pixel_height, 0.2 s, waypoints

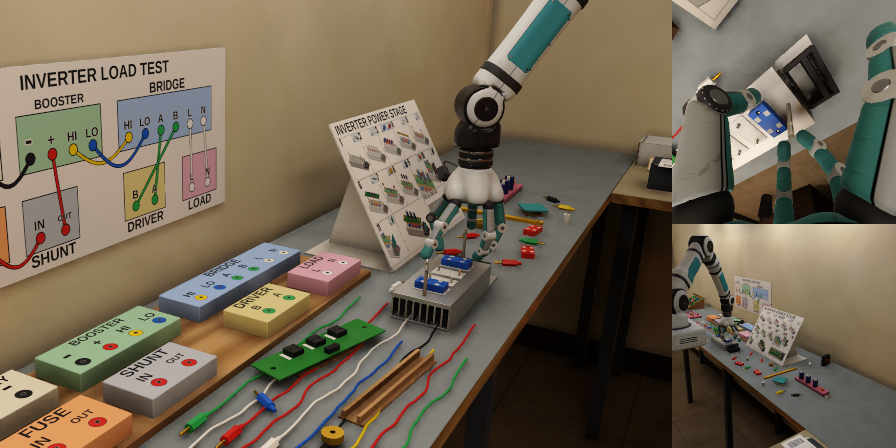R 257 444 1290, 3 100 -4, 87 -4 -49, 53, tips 0 -55 147, 111 -36 130, 14 20 147, -14 20 147, -112 -36 129. Base. Camera 523, 1 30 95, 100 -5 0

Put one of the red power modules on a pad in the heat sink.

R485237083501532500501t500500500i500501500m500500500r500500500l501500500 B500501500
